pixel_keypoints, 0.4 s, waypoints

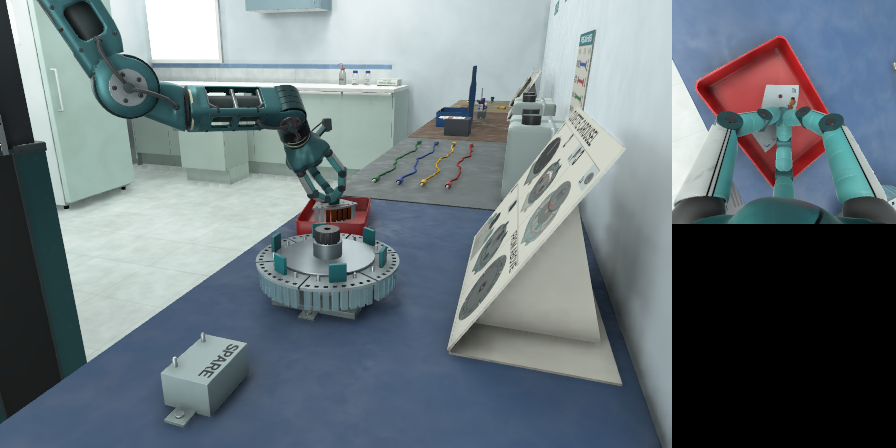R -5 -62 1049, 49 73 49, 38 33 -87, 1, tips 0 -14 151, 6 3 148, -5 3 148. Camera 350, 0 -95 -33

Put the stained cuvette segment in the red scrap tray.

R468393502494457505498462499t500498500i502501500m498501500
